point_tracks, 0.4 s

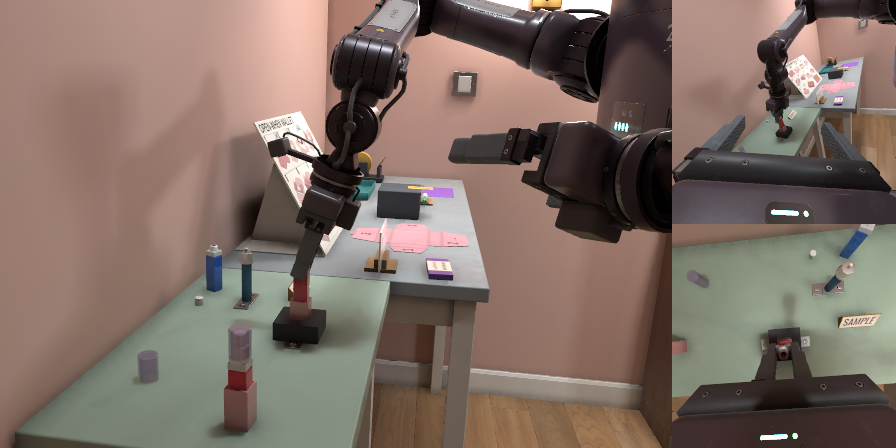R -47 60 841, -34 90 27, 16 -23 96, 19. L 158 -43 536, -43 -10 90, 85 30 44, 110. Base. Camera 359, 3 -97 -24
0: (330.5, 186.6, 0.809)
1: (298.2, 270.1, 0.822)
2: (304.2, 261.7, 0.860)
10: (631.2, 178.6, 0.429)
11: (563.9, 197.7, 0.565)
12: (458.2, 147.9, 0.508)
base: (0.000, 0.000, 0.000)

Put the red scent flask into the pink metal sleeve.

0: (330.3, 193.6, 0.811)
1: (299.6, 274.6, 0.834)
2: (302.6, 270.1, 0.853)
10: (631.4, 178.5, 0.429)
11: (564.1, 197.6, 0.565)
12: (458.4, 147.8, 0.508)
